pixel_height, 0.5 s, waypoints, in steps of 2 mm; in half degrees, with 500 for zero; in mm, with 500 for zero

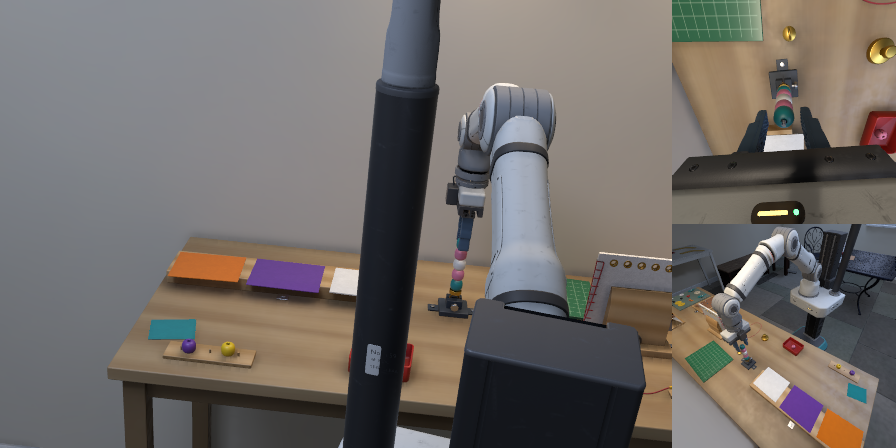R 299 626 1410, 0 100 0, -9 0 -100, 39. Camera 1588, 3 40 92, 100 -7 0

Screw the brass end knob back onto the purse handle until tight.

R486224501500499500500
